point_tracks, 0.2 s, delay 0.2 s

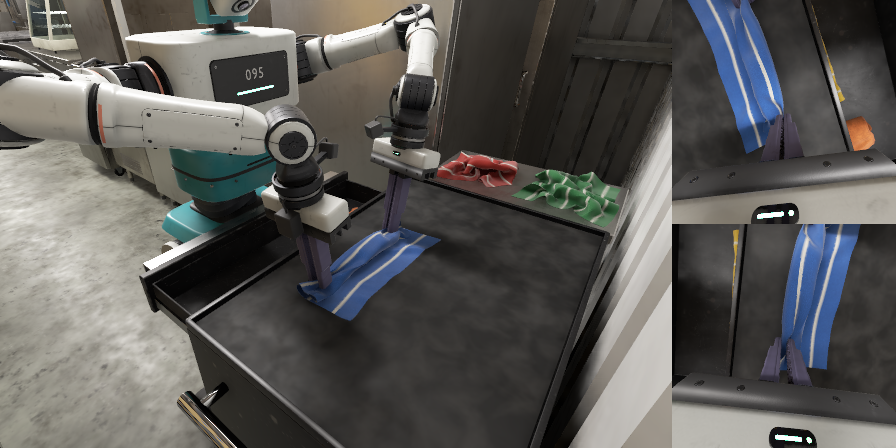R -27 89 623, 13 78 62, 79 30 -54, 11. L 113 2 763, -12 91 41, -64 -38 67, 3. Base. Camera 1382, 0 -85 -53
0: (306.5, 220.2, 0.549)
1: (311.9, 272.5, 0.632)
2: (326.0, 279.5, 0.615)
10: (400.9, 167.7, 0.714)
11: (385.8, 221.9, 0.771)
12: (394.0, 226.2, 0.756)
base: (0.000, 0.000, 0.000)

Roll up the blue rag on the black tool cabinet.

0: (309.0, 222.7, 0.547)
1: (315.2, 275.3, 0.628)
2: (326.7, 281.1, 0.614)
10: (402.4, 169.9, 0.713)
11: (386.5, 223.8, 0.771)
12: (395.8, 228.7, 0.753)
